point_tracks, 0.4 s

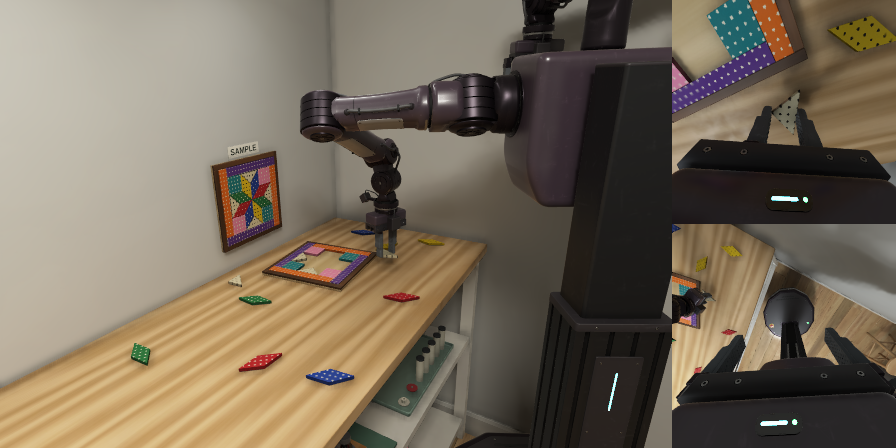R 482 -322 1035, 4 94 33, 100 -1 -8, 110. L 144 78 1213, 3 94 33, 84 -21 51, 33. Base. Camera 528, -4 -94 -33
0: (536.3, 39.6, 0.996)
1: (503.3, 93.4, 1.040)
2: (557.7, 91.5, 1.031)
10: (385.0, 210.3, 1.174)
11: (392.0, 247.8, 1.226)
12: (377.6, 252.2, 1.199)
base: (0.000, 0.000, 0.000)

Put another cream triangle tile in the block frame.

10: (363.1, 211.6, 1.169)
11: (367.0, 251.2, 1.209)
12: (360.1, 251.6, 1.208)
